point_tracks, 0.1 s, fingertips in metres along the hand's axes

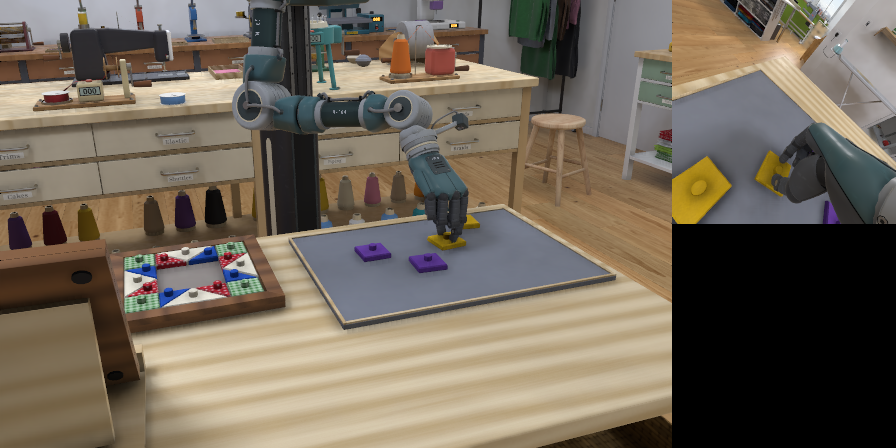R 197 12 1120, 4 93 36, 44 30 -85, 9, tips 15 30 124, 15 64 126, 6 44 74, -10 41 66, -22 39 60. Base. Camera 458, -2 -93 -36
0: (448.0, 164.3, 1.077)
1: (442.0, 227.6, 1.133)
2: (451.4, 232.6, 1.108)
3 thumb: (0.015, 0.030, 0.124)
4 index: (0.015, 0.064, 0.126)
5 middle: (0.006, 0.044, 0.074)
6 ring: (-0.010, 0.041, 0.066)
7 little: (-0.022, 0.039, 0.060)
base: (0.000, 0.000, 0.000)

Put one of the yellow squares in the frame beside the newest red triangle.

0: (447.4, 165.5, 1.079)
1: (442.6, 229.3, 1.131)
2: (449.2, 232.9, 1.114)
3 thumb: (0.016, 0.035, 0.124)
4 index: (0.016, 0.057, 0.126)
6 ring: (-0.010, 0.041, 0.065)
7 little: (-0.021, 0.039, 0.059)
